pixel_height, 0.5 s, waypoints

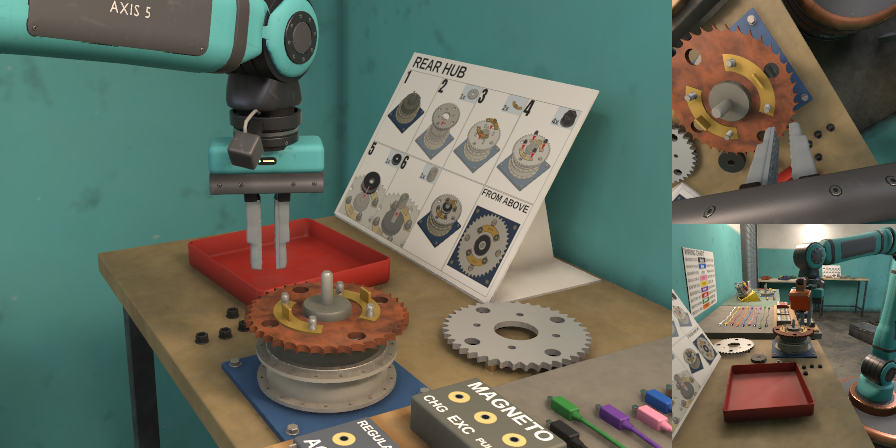R -68 306 803, 0 100 1, -100 0 -9, 13. Base. Camera 438, 0 32 95, 100 0 0

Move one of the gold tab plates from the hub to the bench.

R286303103499455499500 B500500500
